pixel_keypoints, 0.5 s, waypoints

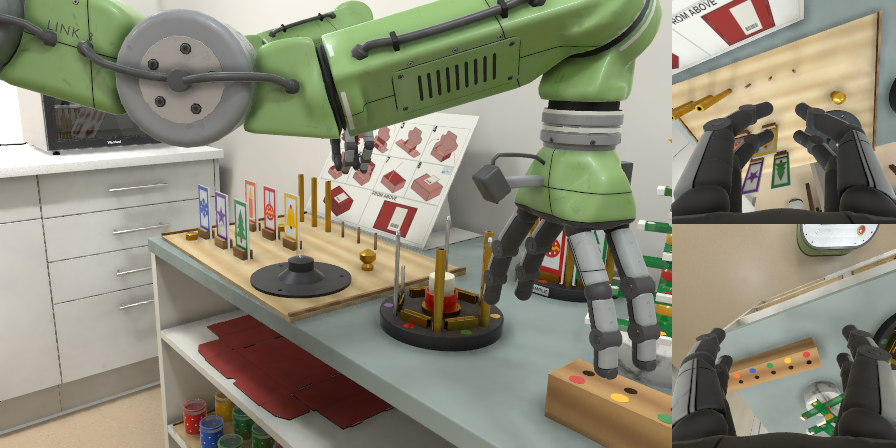R 193 82 509, -1 97 25, -33 -24 91, 126, tips 18 -74 147, 18 74 147, -18 74 147, -18 -74 147. L 30 -115 1141, -1 97 24, 30 24 -93, 24, tips 18 20 147, 18 -20 147, -18 -20 147, -18 20 147. Base. Camera 353, 1 -97 -25

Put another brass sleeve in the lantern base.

R736435501786694501670596501 L484321599488409596482404597t500500500i500500500m500500500r500500500 B500500500
